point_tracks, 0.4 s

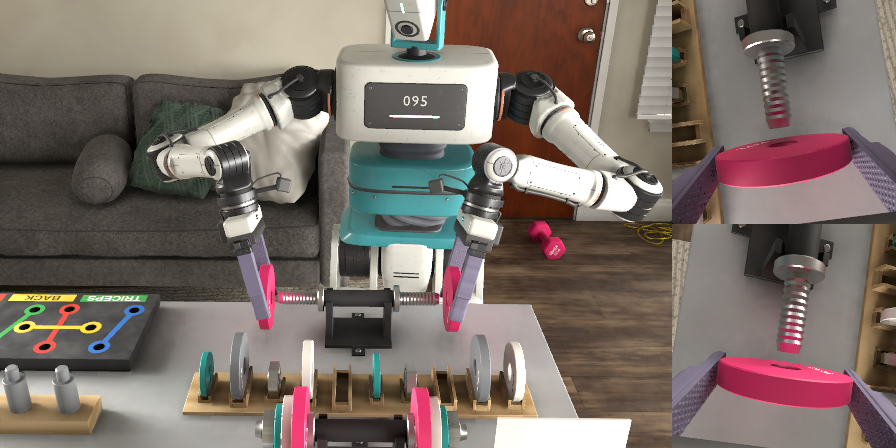R -125 137 1281, 24 95 20, -2 21 -98, 114. L 207 140 1275, -25 95 21, 2 -21 98, 115. Base. Camera 752, 0 -90 -43
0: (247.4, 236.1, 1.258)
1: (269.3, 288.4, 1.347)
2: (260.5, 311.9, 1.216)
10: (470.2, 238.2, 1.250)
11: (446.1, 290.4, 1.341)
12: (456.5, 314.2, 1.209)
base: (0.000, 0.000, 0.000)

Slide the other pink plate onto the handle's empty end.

0: (266.4, 234.1, 1.257)
1: (286.9, 287.7, 1.340)
2: (280.6, 308.6, 1.221)
10: (450.1, 235.7, 1.251)
11: (428.5, 289.5, 1.335)
12: (436.0, 310.5, 1.215)
